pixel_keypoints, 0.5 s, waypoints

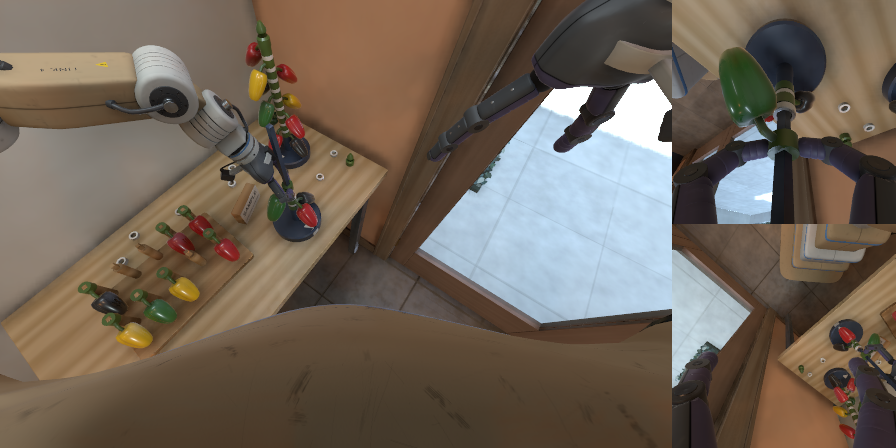R 186 -86 269, -1 31 95, -100 8 -4, 126, tips 0 -75 146, 0 74 147. L -111 -89 590, 40 33 86, -28 -85 46, 21, tips 0 19 130, 0 -19 130. Base. Camera 1437, 0 -45 -89

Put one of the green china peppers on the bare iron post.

R790212500t500500500i500500500 L425419553455449538457460551t500490494i500517491 B500500500
